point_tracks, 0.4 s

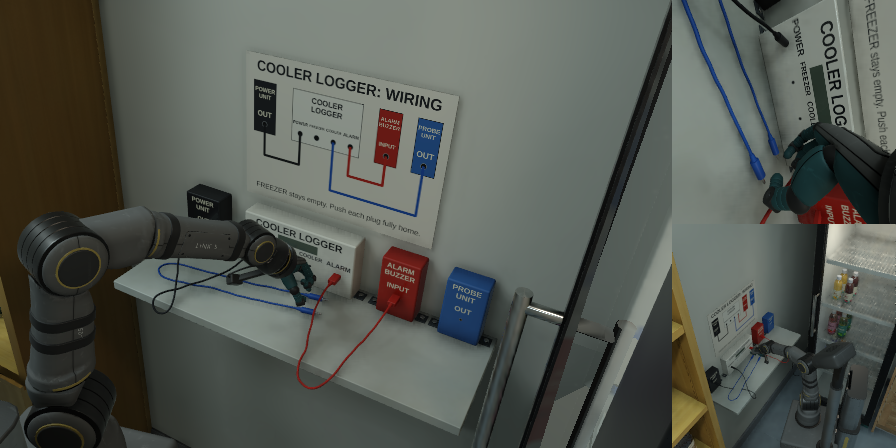R -54 142 1148, 38 85 37, 23 -48 85, 14, tips 14 21 91, 14 58 91, 5 37 63. Base. Camera 746, 7 -86 -51
0: (281.5, 244.9, 1.104)
1: (304.8, 301.3, 1.134)
2: (309.6, 291.2, 1.163)
3: (0.014, 0.021, 0.091)
4: (0.014, 0.058, 0.091)
5: (0.005, 0.037, 0.063)
base: (0.000, 0.000, 0.000)

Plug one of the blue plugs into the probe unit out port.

0: (281.6, 246.6, 1.107)
1: (304.2, 303.4, 1.136)
2: (309.7, 293.2, 1.165)
3: (0.014, 0.020, 0.090)
4: (0.014, 0.058, 0.092)
